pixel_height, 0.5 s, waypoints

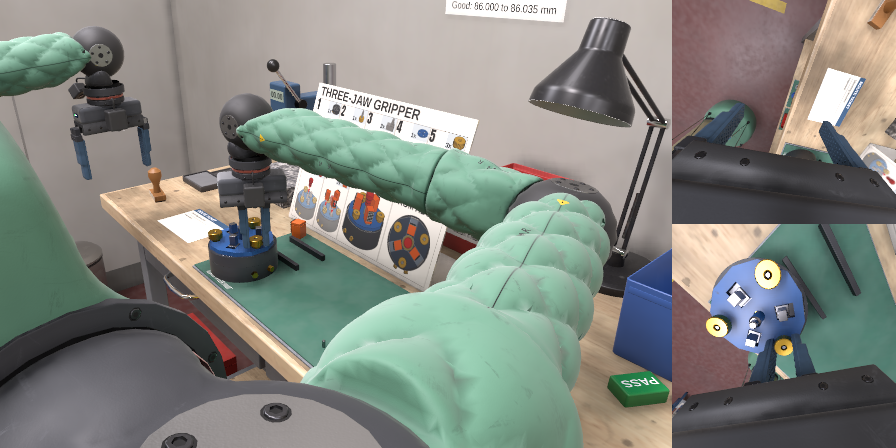R -141 428 874, 0 100 0, 98 0 22, 22. L -418 339 1014, 0 100 1, 74 -1 67, 105. Camera 508, 0 41 91, 100 0 0

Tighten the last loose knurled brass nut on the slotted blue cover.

R256238081500547500478
